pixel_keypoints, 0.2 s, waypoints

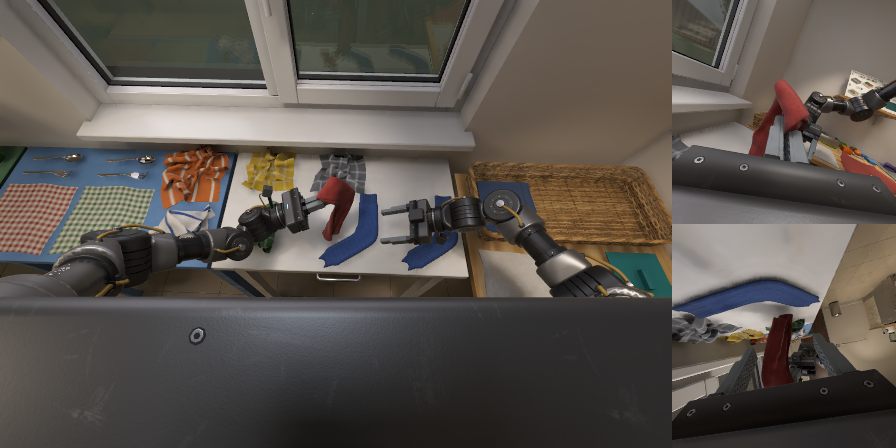R 139 7 765, -87 13 47, -10 89 -44, 78. L -17 -67 704, 94 -33 -11, 22 79 -57, 4. Base. Head 0 64. Camera 1603, 0 -43 -90

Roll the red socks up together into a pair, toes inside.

R590496509546479502546530497 L451478425497461401495444401 B500500501
